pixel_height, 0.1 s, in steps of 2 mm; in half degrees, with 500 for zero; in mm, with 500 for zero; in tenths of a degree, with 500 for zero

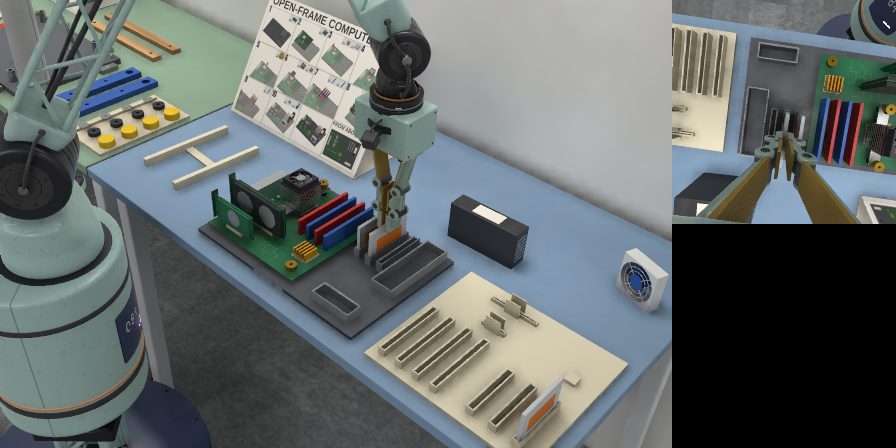R 104 870 1150, 0 100 0, -71 0 70, 6. Base. Camera 1744, 0 61 79, 100 -1 0

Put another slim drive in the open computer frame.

R388217436500500500515 B500500500
